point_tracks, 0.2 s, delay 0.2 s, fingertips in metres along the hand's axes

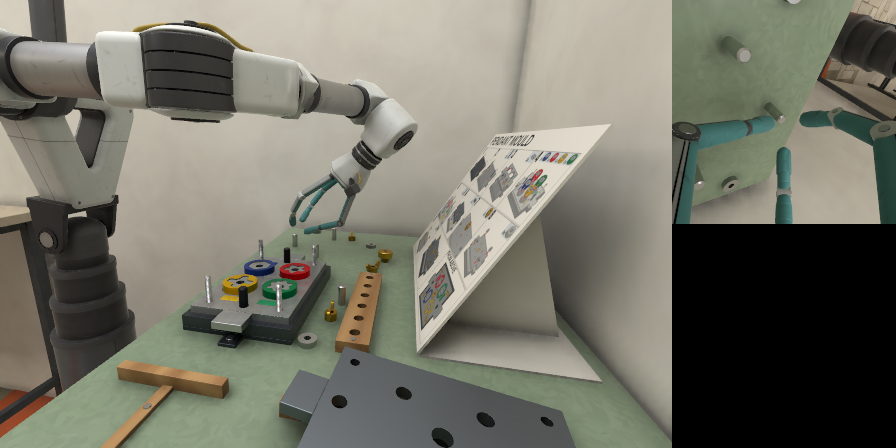R -77 0 764, -64 64 43, -66 -74 11, 31, tips 0 -17 200, 21 12 199, -21 12 199. Base. Camera 1066, 2 -97 -24
0: (334.9, 187.4, 0.712)
1: (309.0, 231.2, 0.761)
2: (294.5, 214.8, 0.767)
3 thumb: (0.000, -0.017, 0.200)
4 index: (0.021, 0.012, 0.199)
5 middle: (-0.021, 0.012, 0.199)
base: (0.000, 0.000, 0.000)

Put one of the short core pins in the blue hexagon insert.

0: (322.8, 176.3, 0.717)
1: (307.3, 226.4, 0.759)
2: (290.3, 213.4, 0.770)
4 index: (0.022, 0.012, 0.199)
